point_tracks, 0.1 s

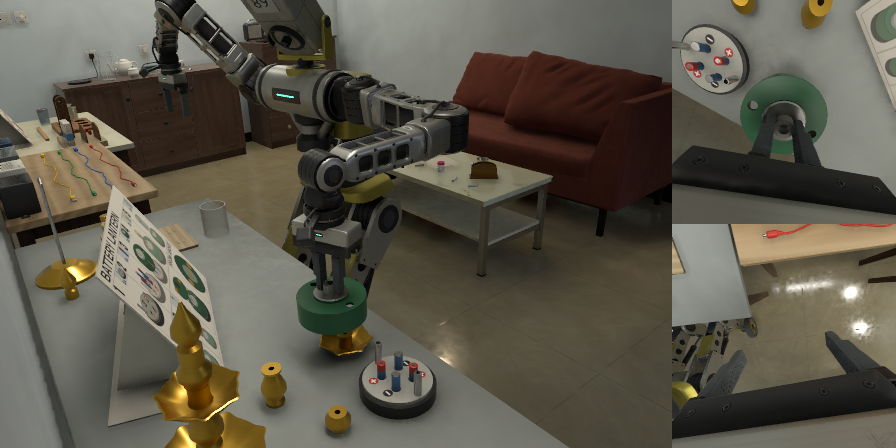R -522 -375 1754, 6 91 40, -66 -27 70, 110. L -10 105 925, 6 91 41, -84 -18 51, 24. Base. Camera 614, -6 -91 -41
0: (170.3, 72.3, 1.705)
1: (185.9, 112.0, 1.708)
2: (168.3, 107.3, 1.800)
10: (324.7, 220.6, 0.875)
11: (318.8, 280.2, 0.936)
12: (340.0, 286.3, 0.913)
base: (0.000, 0.000, 0.000)

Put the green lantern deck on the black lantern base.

0: (170.2, 72.3, 1.705)
1: (185.9, 112.1, 1.708)
2: (168.3, 107.3, 1.800)
10: (341.1, 226.1, 0.831)
11: (340.3, 290.4, 0.885)
12: (350.0, 293.7, 0.874)
